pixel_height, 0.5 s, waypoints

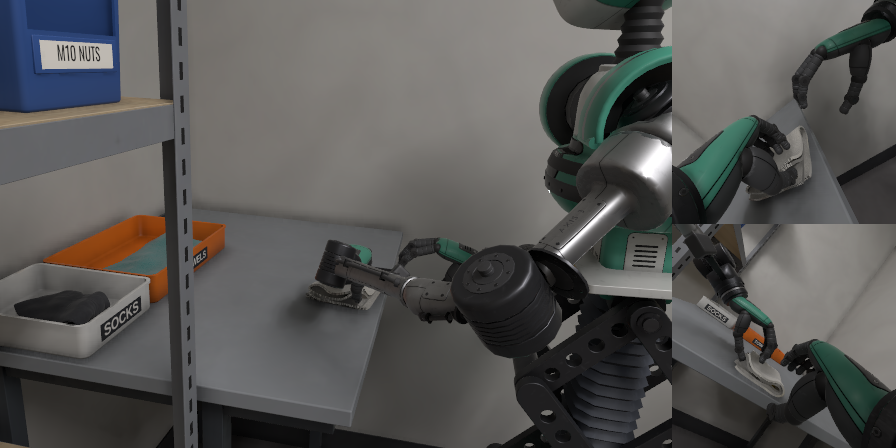R 181 414 1015, -72 67 18, -66 -74 14, 60, tips 15 9 124, 21 84 125, 4 84 125, -13 85 121, -27 87 109. L 70 430 988, 10 87 49, -19 50 -85, 30, tips 15 -25 124, 21 -69 125, 4 -69 125, -13 -70 121, -28 -72 110. Base. Camera 470, 2 29 96, 100 -5 0

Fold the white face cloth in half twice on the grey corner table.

R413277056500500500499t500500500i500500500m500500500r500500500l500500500 L358288041499500500509t500505500i500495500m500495500r500495500l500495500 B500500500
